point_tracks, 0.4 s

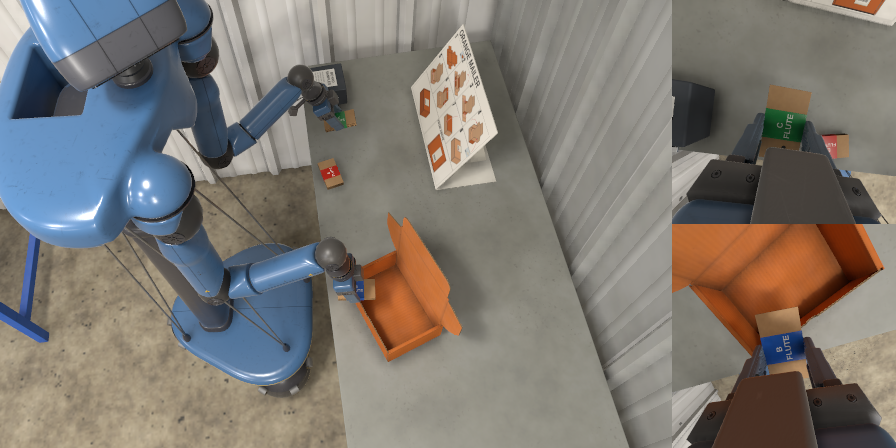R 48 171 1596, 27 45 85, -1 88 -47, 54. L 5 -331 1880, 47 38 80, 11 87 -48, 54. Base. Camera 2404, -6 -47 -88
0: (341.4, 269.7, 1.494)
1: (352.9, 274.4, 1.614)
2: (353.1, 300.1, 1.579)
10: (317.6, 96.8, 1.785)
11: (337.8, 127.0, 1.863)
12: (335.2, 108.6, 1.898)
base: (0.000, 0.000, 0.000)

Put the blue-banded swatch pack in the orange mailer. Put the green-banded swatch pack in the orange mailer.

0: (341.3, 269.6, 1.494)
1: (352.8, 274.7, 1.613)
2: (353.1, 299.7, 1.579)
10: (317.7, 96.8, 1.785)
11: (337.8, 126.6, 1.863)
12: (335.3, 108.9, 1.897)
base: (-0.008, -0.105, 0.124)
